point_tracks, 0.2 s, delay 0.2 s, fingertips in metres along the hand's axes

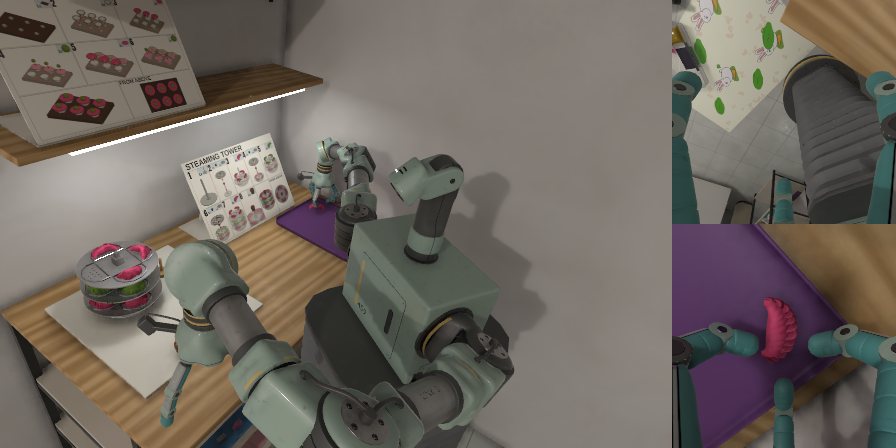R -65 -89 1717, -13 80 59, 37 -51 78, 46, tips 0 -31 133, 27 15 133, -27 15 133. L -206 257 689, -12 83 55, -43 -54 72, 142, tips 0 82 147, 71 -41 147, -71 -41 147. Base. Camera 1721, 13 -83 -55
0: (322.5, 175.7, 1.647)
1: (315.8, 205.0, 1.692)
2: (322.2, 197.4, 1.743)
3 thumb: (0.000, -0.031, 0.133)
4 index: (0.027, 0.015, 0.133)
5 middle: (-0.027, 0.015, 0.133)
10: (205.7, 329.7, 0.623)
11: (198.9, 343.1, 0.747)
12: (220.8, 424.1, 0.630)
13 thumb: (0.000, 0.082, 0.147)
14 index: (0.071, -0.041, 0.147)
15 middle: (-0.071, -0.041, 0.147)
base: (0.000, 0.000, 0.000)

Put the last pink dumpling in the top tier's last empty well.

0: (322.8, 177.7, 1.650)
1: (315.6, 208.4, 1.683)
2: (323.7, 199.4, 1.749)
3 thumb: (0.000, -0.040, 0.142)
4 index: (0.035, 0.020, 0.142)
5 middle: (-0.035, 0.020, 0.142)
10: (205.7, 330.0, 0.623)
11: (199.0, 343.5, 0.747)
12: (220.9, 424.4, 0.630)
